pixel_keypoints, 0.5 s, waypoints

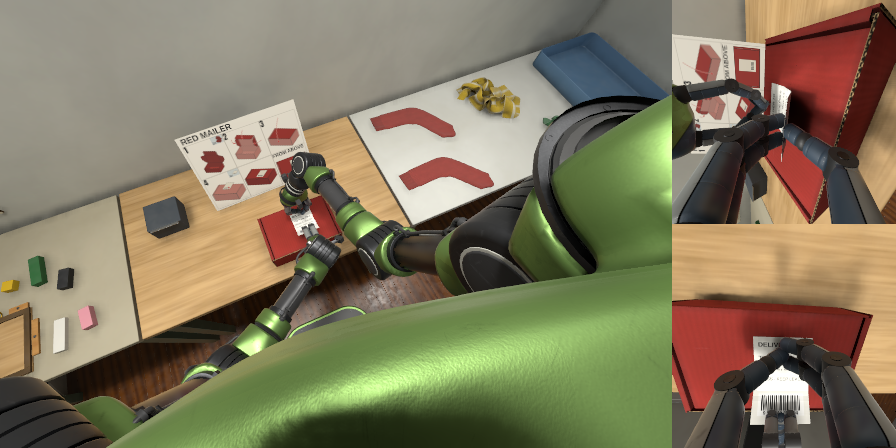R -129 -48 1003, 4 36 93, 85 -51 16, 0, tips 0 -3 144, 12 4 147, -12 5 146. L -92 25 964, -33 -48 82, 22 80 56, 0, tips 0 7 144, 12 -6 146, -12 -5 146. Base. Camera 1024, 0 -39 -92

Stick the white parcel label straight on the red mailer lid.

R458460523t500500499i500500499m500500499 L481537506473514510470504504t500491497i500506497m500508496 B500500500
